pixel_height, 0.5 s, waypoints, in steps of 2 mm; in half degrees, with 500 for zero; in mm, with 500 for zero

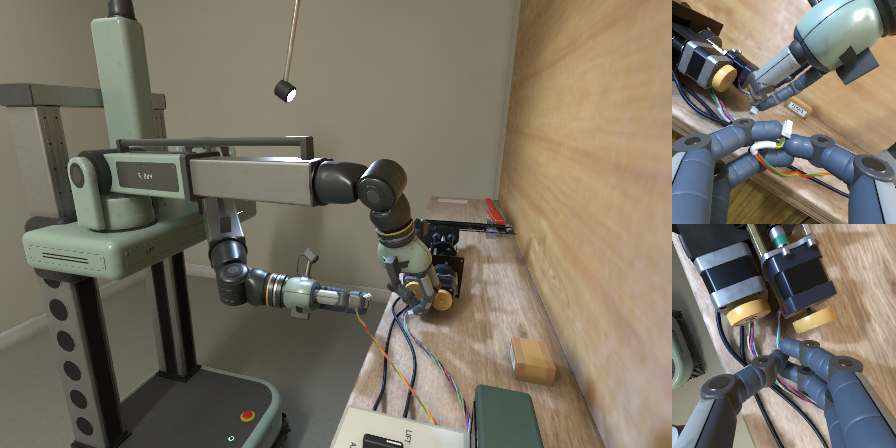R 146 318 610, 32 92 24, 79 -12 -60, 0, tips 0 -5 145, 12 5 147, -12 1 146. L 56 308 587, 98 8 -16, -10 -48 -87, 0, tips 0 8 129, 12 -9 132, -12 1 129. Camera 1224, 0 27 96, 100 0 0

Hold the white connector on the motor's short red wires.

R413296458500479492500t500505498i500494497m500498499 L368303458t500493496i500509496m500502498
